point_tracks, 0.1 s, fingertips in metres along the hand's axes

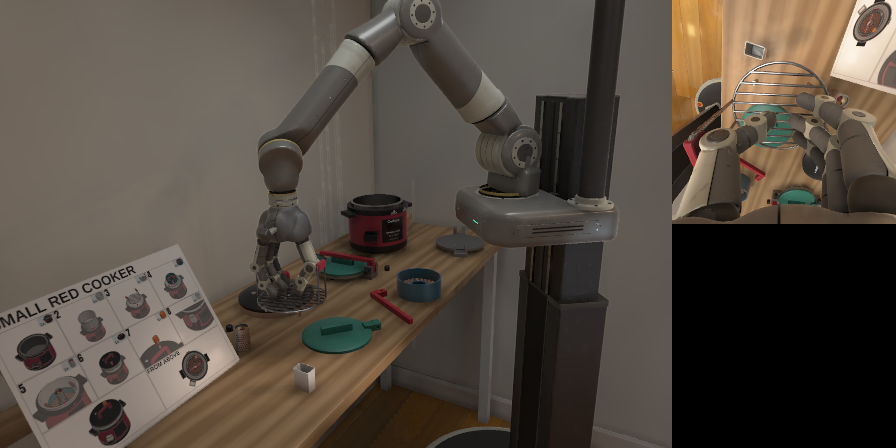R -101 129 1064, 4 96 27, -93 -7 37, 15, tips 0 -22 175, 30 24 178, 0 16 176, -30 25 178. Base. Camera 607, -5 -96 -28
0: (284.3, 229.4, 1.031)
1: (295.4, 283.4, 1.058)
2: (280.8, 281.6, 1.071)
3 thumb: (0.000, -0.022, 0.175)
4 index: (0.030, 0.024, 0.178)
5 middle: (0.000, 0.016, 0.176)
6 ring: (-0.030, 0.025, 0.178)
base: (0.000, 0.000, 0.000)

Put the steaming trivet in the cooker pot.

0: (294.4, 216.2, 1.080)
1: (317.4, 270.6, 1.089)
2: (279.9, 264.1, 1.139)
3 thumb: (0.000, -0.049, 0.176)
4 index: (0.030, 0.025, 0.178)
5 middle: (0.000, 0.057, 0.177)
6 ring: (-0.030, 0.024, 0.178)
